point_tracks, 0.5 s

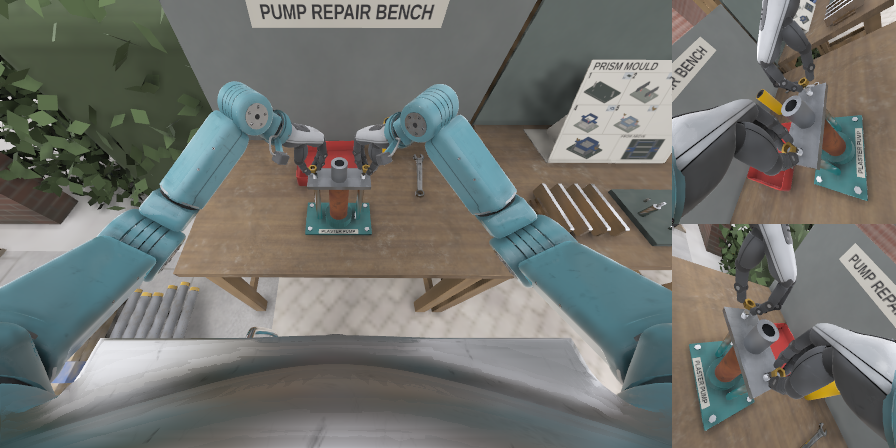R 75 -145 569, -1 51 86, -57 -71 41, 14, tips 15 31 124, 22 60 126, 4 60 125. L -59 -143 571, 2 52 86, -75 58 -33, 14, tips 15 -32 124, 21 -61 125, 4 -60 125. Base. Head 0 58. Camera 651, 0 -53 -85
0: (371.9, 123.7, 0.466)
1: (368.8, 169.9, 0.562)
2: (360.5, 161.9, 0.576)
3: (0.015, 0.031, 0.124)
4: (0.022, 0.060, 0.126)
5: (0.004, 0.060, 0.125)
10: (305.5, 124.9, 0.468)
11: (306.5, 170.1, 0.566)
12: (316.8, 163.6, 0.577)
13: (0.015, -0.032, 0.124)
14: (0.021, -0.061, 0.125)
15: (0.004, -0.060, 0.125)
base: (0.000, 0.000, 0.000)
head: (-0.001, 1.014)

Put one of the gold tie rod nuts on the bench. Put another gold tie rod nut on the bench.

0: (409.2, 127.6, 0.463)
1: (397.6, 171.6, 0.562)
2: (392.5, 166.5, 0.571)
3: (0.017, 0.042, 0.121)
4: (0.021, 0.052, 0.124)
5: (0.004, 0.057, 0.124)
10: (272.2, 134.4, 0.479)
11: (281.4, 176.0, 0.578)
12: (286.9, 171.4, 0.586)
13: (0.015, -0.039, 0.122)
14: (0.020, -0.055, 0.124)
15: (0.004, -0.059, 0.124)
